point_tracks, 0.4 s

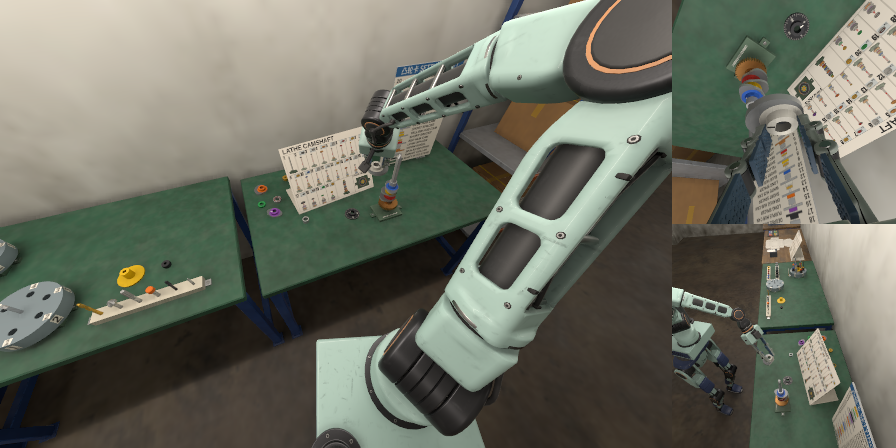R 135 -206 737, 15 7 99, -97 -20 16, 35. Base. Camera 803, 0 -63 -78
0: (377.3, 145.3, 0.619)
1: (384.3, 161.6, 0.733)
2: (367.6, 159.1, 0.741)
base: (0.000, 0.000, 0.000)

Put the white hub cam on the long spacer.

0: (386.8, 121.2, 0.618)
1: (392.8, 142.3, 0.728)
2: (387.0, 140.4, 0.735)
